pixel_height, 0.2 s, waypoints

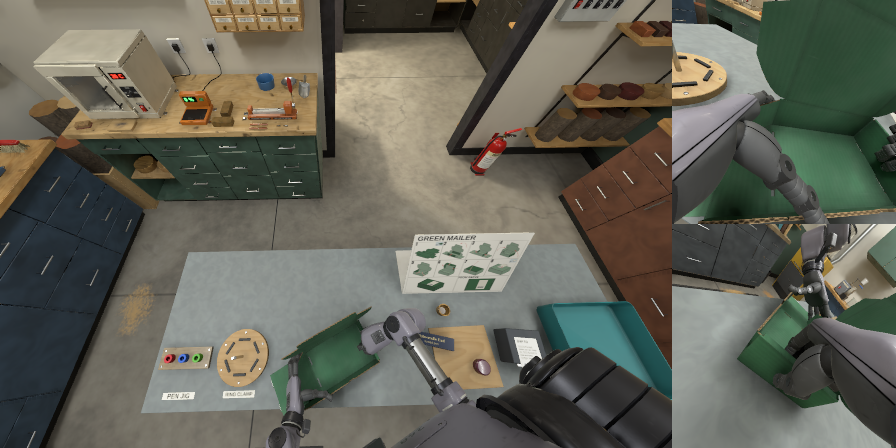R 121 931 -6, -13 99 3, -85 -9 -51, 6, tips 15 37 123, 22 59 124, 5 58 123, -12 43 56, -28 40 51. L -68 929 -97, 65 62 43, 63 -13 -76, 96, tips 27 39 106, 29 -130 106, 5 -131 107, -18 -127 107, -44 -119 89. Base. Camera 973, 0 89 46, 100 0 0

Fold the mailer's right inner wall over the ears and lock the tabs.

R368342034492500495494t501506499i500499500m500497499r500500500l500500500 L315371040503500502500t488493505i500502501m500500500r500499500l500499499
